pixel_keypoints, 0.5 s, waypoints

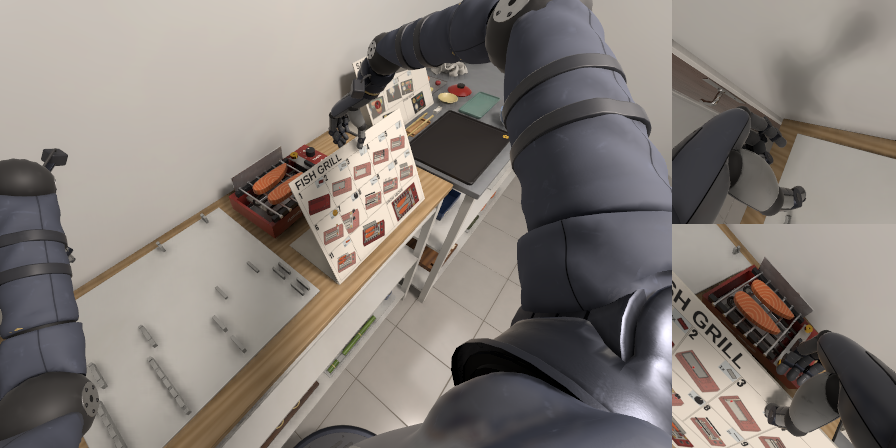R 35 -203 756, 18 71 68, -87 -21 45, 36, tips 15 21 124, 21 72 125, 4 73 125, -12 72 122, -27 75 109. L -553 67 580, 0 64 77, 99 -8 7, 33, tips 15 -13 125, 15 -81 126, 7 -43 74, -10 -41 66, -21 -39 60. Base. Head -30 50. Camera 705, 0 -64 -77

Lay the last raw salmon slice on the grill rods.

R498269394520354402495351410t500500500i500500500m500500500r500500500l499500500 L161489500230548500197552499t500500500m500500500r500500500l500500500 B500500500
